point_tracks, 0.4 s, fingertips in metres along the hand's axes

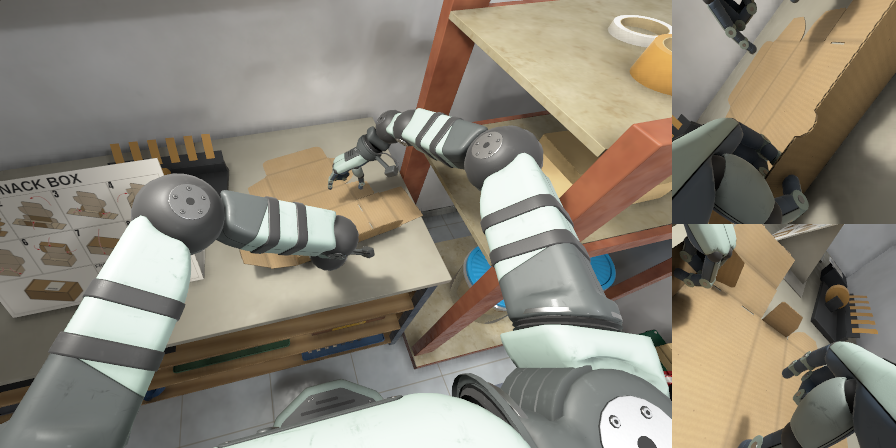R 25 -101 770, -1 57 82, -100 1 -1, 47, tips 13 -1 104, 13 80 106, 5 37 63, -9 33 55. L -32 67 723, -1 56 83, 30 79 -53, 0, tips 15 -30 90, 16 -42 91, 5 -37 56, -9 -34 51. Base. Head -13 55. Camera 669, 0 -57 -82
0: (346.1, 150.0, 0.672)
1: (356.9, 185.0, 0.771)
2: (331.8, 185.2, 0.770)
3 thumb: (0.013, -0.001, 0.104)
4 index: (0.013, 0.080, 0.106)
5 middle: (0.005, 0.037, 0.063)
6 ring: (-0.009, 0.033, 0.055)
10: (320.7, 223.1, 0.624)
11: (323.4, 253.2, 0.718)
12: (321.2, 246.5, 0.729)
13 thumb: (0.015, -0.030, 0.090)
14 index: (0.016, -0.042, 0.091)
15 middle: (0.005, -0.037, 0.056)
16 ring: (-0.009, -0.034, 0.051)
base: (0.000, 0.000, 0.000)
head: (-0.224, 0.964)

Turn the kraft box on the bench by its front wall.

0: (346.3, 149.9, 0.672)
1: (357.1, 185.0, 0.771)
2: (331.9, 185.2, 0.770)
4 index: (0.012, 0.079, 0.106)
6 ring: (-0.009, 0.033, 0.056)
10: (309.2, 229.4, 0.617)
11: (312.7, 259.4, 0.710)
12: (312.2, 252.2, 0.721)
13 thumb: (0.016, -0.040, 0.085)
14 index: (0.018, -0.033, 0.085)
15 middle: (0.005, -0.037, 0.054)
16 ring: (-0.009, -0.035, 0.048)
